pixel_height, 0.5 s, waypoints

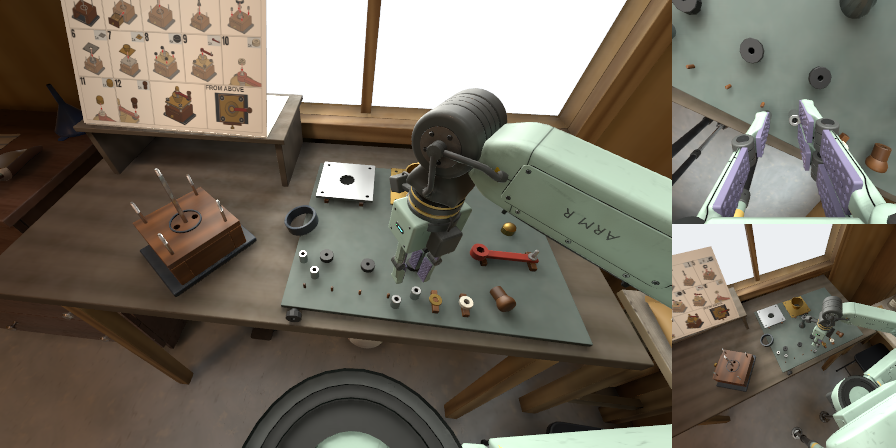R 119 403 262, -1 100 1, 93 0 38, 29. Base. Camera 486, 0 75 67, 100 0 0

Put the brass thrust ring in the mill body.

R440291053499524499500 B500500500
